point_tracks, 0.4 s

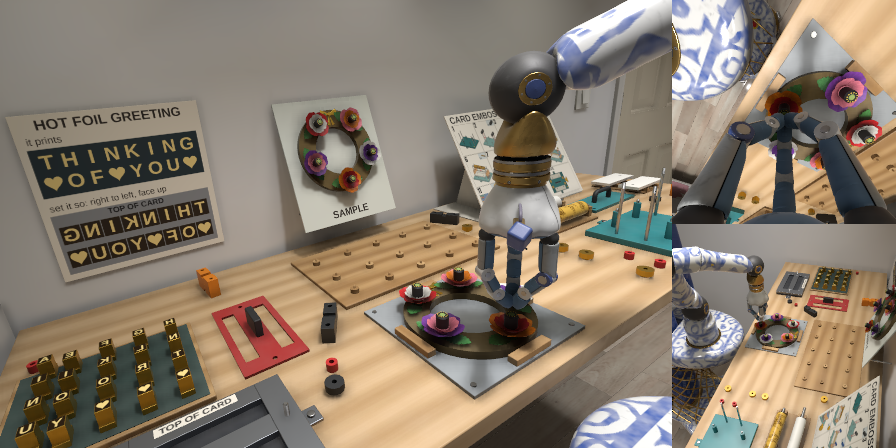R 228 92 485, 9 94 32, -59 -21 78, 0, tips 0 -6 147, 7 3 147, -5 4 148. Base. Camera 344, -9 -94 -32
0: (517.7, 204.8, 0.447)
1: (519.7, 296.9, 0.477)
2: (504.9, 291.4, 0.493)
3: (0.000, -0.006, 0.147)
4: (0.007, 0.003, 0.147)
5: (-0.005, 0.004, 0.148)
base: (0.000, 0.000, 0.000)

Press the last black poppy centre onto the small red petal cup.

0: (517.7, 192.8, 0.450)
1: (527.5, 287.4, 0.473)
2: (499.2, 277.7, 0.503)
3: (0.000, -0.022, 0.147)
4: (0.019, 0.011, 0.147)
5: (-0.019, 0.011, 0.147)
